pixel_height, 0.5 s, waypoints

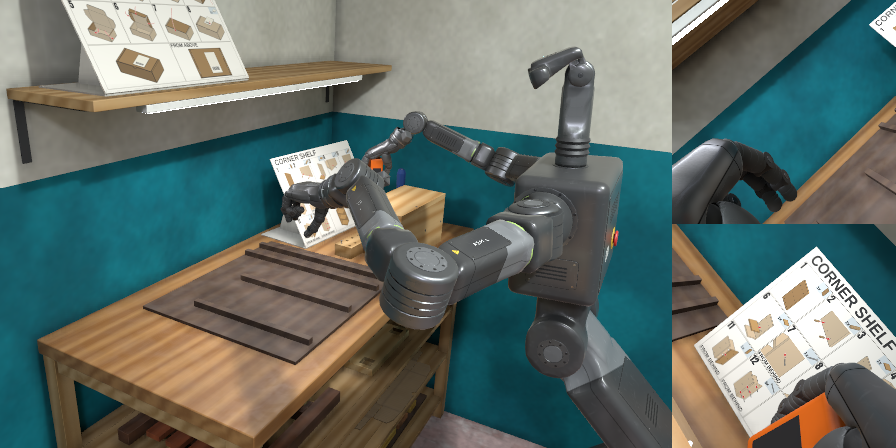R 140 484 1791, -6 100 2, -98 -6 17, 35, tips 1 22 122, 22 68 125, 6 75 126, -13 68 122, -28 68 109. L -62 417 1162, -30 91 30, 64 42 -64, 38, tips 15 -20 124, 24 -73 125, 6 -73 125, -10 -40 66, -21 -39 60. Base. Camera 689, 1 34 94, 100 -3 0

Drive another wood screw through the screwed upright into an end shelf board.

R373182195501500500485t507526494i499488496m499489497r501497499l500500500 L299223272500500500501t500500500i500500500r500500501l501500500
